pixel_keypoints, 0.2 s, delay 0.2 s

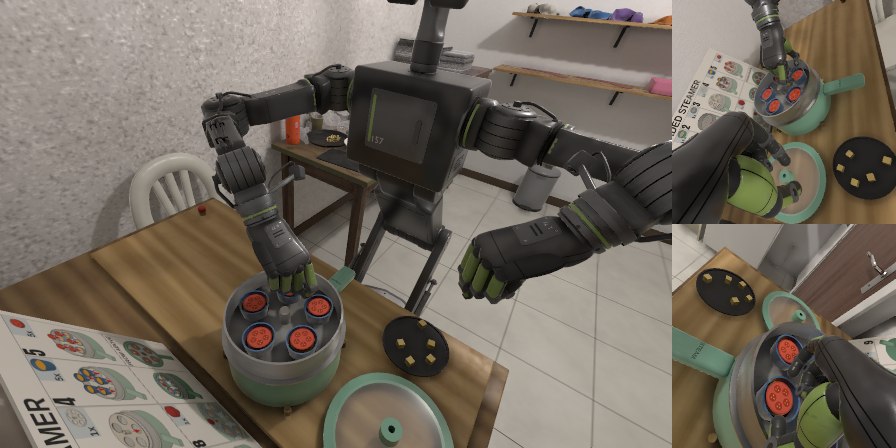R -83 114 558, -8 80 59, 71 46 -53, 29, tips 15 16 107, 16 76 108, 6 43 74, -10 41 64, -22 40 58. L 203 96 424, -9 81 58, 99 14 -4, 9, tips 15 -29 124, 15 -64 125, 6 -43 75, -10 -40 66, -21 -39 59. Base. Camera 1378, 8 -80 -59

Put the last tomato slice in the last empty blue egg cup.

R453507490445574491462597491t503499499i500500499m500500500r500499502l501499502 L672503524646605521628603519t500500500i499500500m500500500r500500500l500500500 B500500500
